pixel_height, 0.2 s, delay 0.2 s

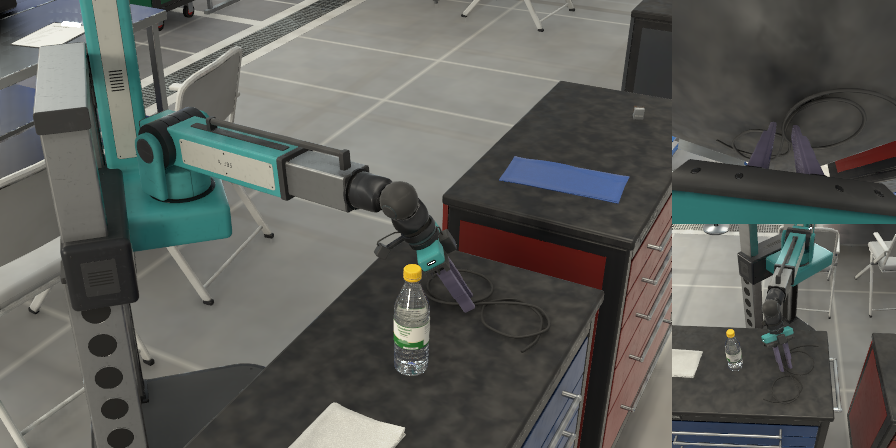R 234 1071 1537, 51 86 -1, 2 0 100, 29. Camera 1091, -1 50 87, 100 3 0

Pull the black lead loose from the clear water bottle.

R465295028500500500505
